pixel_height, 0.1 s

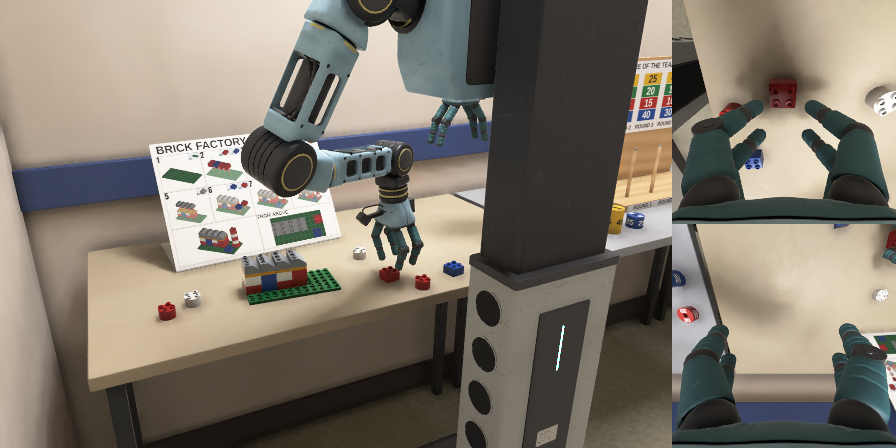R 294 254 1276, 0 100 0, -91 0 -42, 112, tips 19 -66 131, 19 66 131, -19 66 131, -19 -66 131. L 124 463 1039, 8 100 5, -52 0 85, 42, tips 19 29 131, 19 -29 131, -19 -29 131, -19 29 131. Base. Camera 510, -1 35 94, 100 2 0

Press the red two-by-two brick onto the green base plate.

R457136256 L396260038500501499501t500500500i500500500m500500500r500500500 B500500500
